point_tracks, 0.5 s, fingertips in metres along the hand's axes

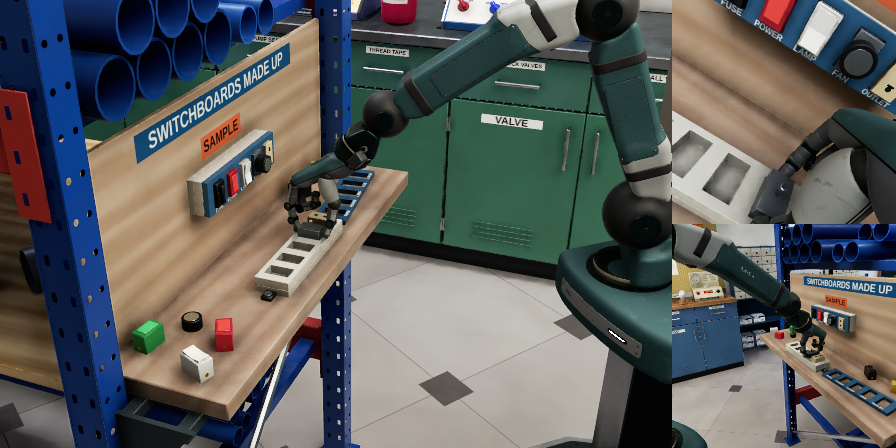R -44 6 1390, -7 96 28, -91 -18 38, 25, tips 15 18 124, 15 71 124, 6 45 63. Base. Camera 1551, -1 -89 -47
0: (313.7, 157.2, 1.357)
1: (321.1, 228.9, 1.382)
2: (297.4, 224.1, 1.399)
3 thumb: (0.015, 0.018, 0.124)
4 index: (0.015, 0.071, 0.124)
5 middle: (0.006, 0.045, 0.063)
base: (0.000, 0.000, 0.000)

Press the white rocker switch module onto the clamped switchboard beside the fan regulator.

0: (308.6, 152.0, 1.333)
1: (320.0, 225.1, 1.357)
2: (290.7, 220.1, 1.376)
3 thumb: (0.015, 0.014, 0.125)
4 index: (0.015, 0.080, 0.126)
5 middle: (0.006, 0.044, 0.074)
